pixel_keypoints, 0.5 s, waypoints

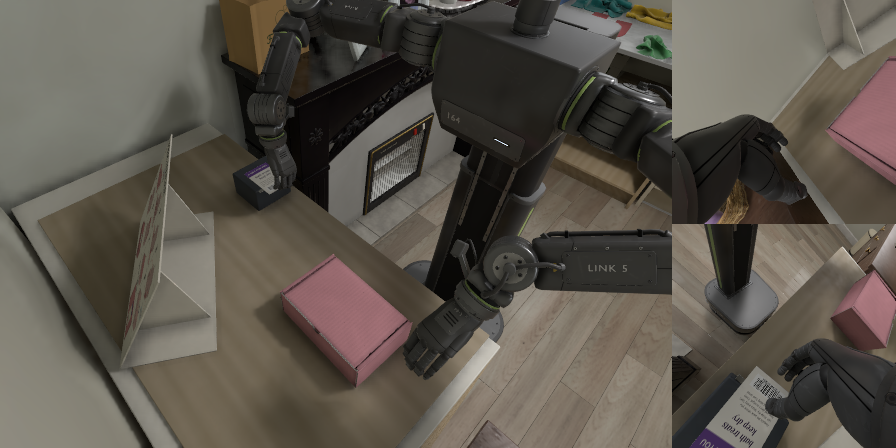R -149 -129 1070, -35 35 87, 61 79 -7, 32, tips 13 17 105, 18 62 105, 3 62 105, -10 62 102, -23 64 92. L 148 201 654, -2 68 73, 85 -38 37, 53, tips 13 -7 105, 18 -72 106, 3 -72 105, -11 -73 102, -23 -74 92. Base. Camera 824, 2 -68 -73

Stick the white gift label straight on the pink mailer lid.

R451404531435427527445445528t500505500i500497500m500497500r500497500l500497500 L605626501607666502571701500t500500500i500501499r500500500l500500500 B500500500
